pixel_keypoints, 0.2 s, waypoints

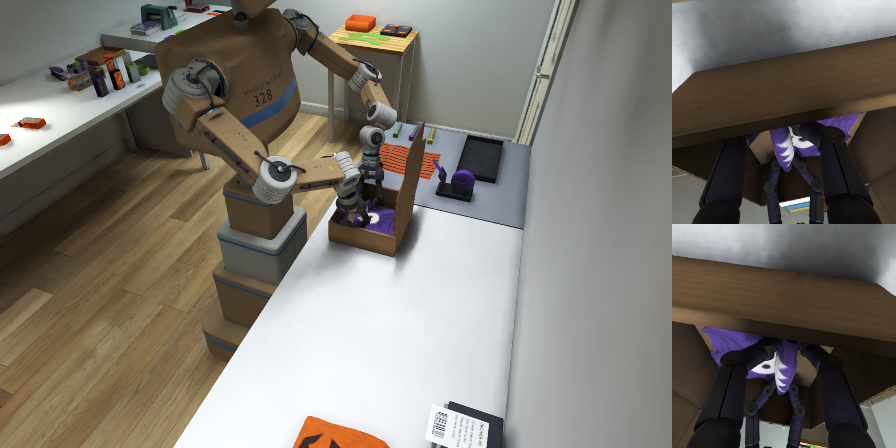R 68 7 1414, 21 57 79, -94 -11 33, 2, tips 0 -7 145, 0 12 149. L 111 -61 1495, -2 93 36, 89 18 -42, 3, tips 0 6 146, 0 -13 149. Base. Camera 947, 0 -76 -64

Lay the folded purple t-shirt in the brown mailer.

R513468500522502501518502499t500522488i500461475 L533421500534473501531472498t500477487i500540475 B500500500
